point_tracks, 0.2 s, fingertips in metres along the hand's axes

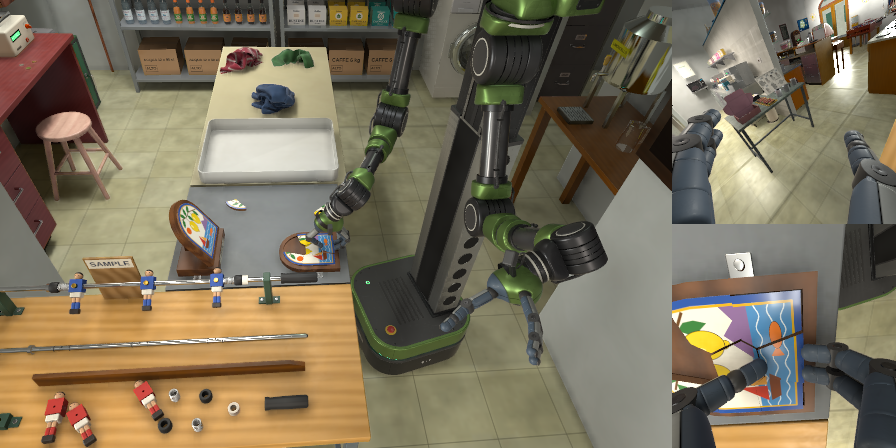R -26 75 1430, -4 71 70, 99 -4 10, 32, tips 0 -24 129, 12 24 131, -12 24 131. L 249 184 717, -57 68 -47, -71 -13 69, 126, tips 0 75 145, 12 -74 147, -12 -74 147. Base. Camera 1082, 4 -71 -70
0: (327.9, 219.6, 1.346)
1: (319.1, 246.5, 1.428)
2: (334.9, 245.7, 1.433)
3 thumb: (0.000, -0.024, 0.129)
4 index: (0.012, 0.024, 0.131)
5 middle: (-0.012, 0.024, 0.131)
10: (515.1, 281.6, 0.773)
11: (447.5, 323.3, 0.767)
12: (533.2, 350.5, 0.667)
13 thumb: (0.000, 0.075, 0.145)
14 index: (0.012, -0.074, 0.147)
15 middle: (-0.012, -0.074, 0.147)
base: (0.000, 0.000, 0.000)

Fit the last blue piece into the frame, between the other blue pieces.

0: (328.0, 219.6, 1.346)
1: (318.3, 246.5, 1.428)
2: (335.7, 245.6, 1.433)
3 thumb: (0.000, -0.027, 0.129)
4 index: (0.012, 0.027, 0.131)
5 middle: (-0.012, 0.027, 0.131)
10: (515.0, 281.5, 0.773)
11: (447.4, 323.2, 0.767)
12: (533.2, 350.5, 0.667)
